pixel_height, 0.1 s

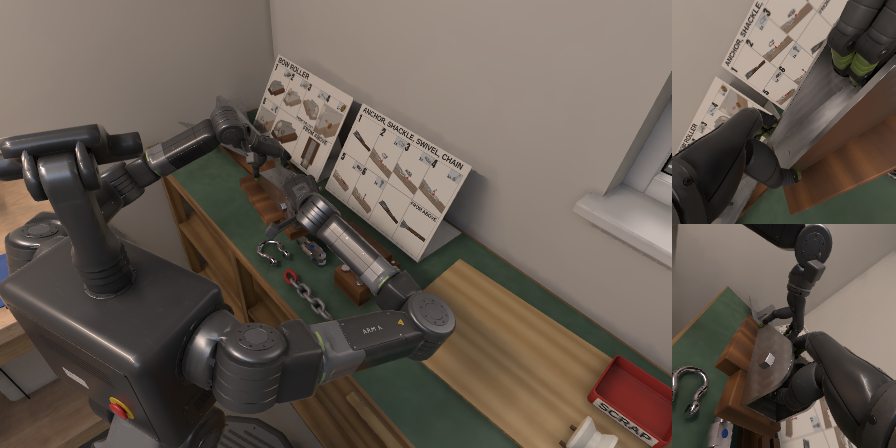R -90 745 869, -1 84 54, -44 -49 75, 44, tips 16 20 124, 22 81 126, 7 78 125, -10 43 56, -22 41 51. L -175 764 1014, -10 98 16, -87 -1 -50, 71, tips 15 -9 125, 21 -99 126, 5 -91 126, -12 -91 122, -28 -93 107. Base. Camera 941, 1 69 73, 100 -1 0

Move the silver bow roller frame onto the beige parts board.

R296200202500500500485t501532489i500492500m498485496r500500500l501499501 L269171183501500499485t500469495i499509502m500507500r500502500l500500500 B492446470
